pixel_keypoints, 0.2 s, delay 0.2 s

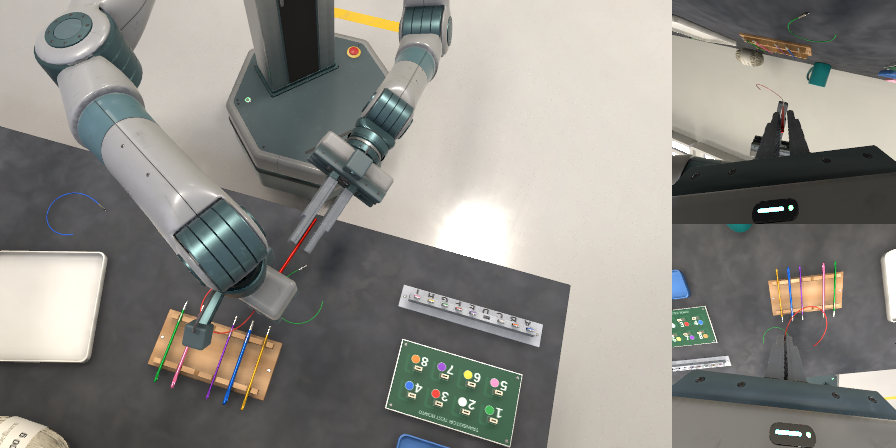R -111 112 762, 0 35 94, -85 -49 18, 2. L -51 27 804, -52 80 -30, 79 58 16, 13. Camera 1775, 0 -35 -94

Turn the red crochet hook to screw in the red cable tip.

R409584500428620500417610499 L507433500466531515464519484
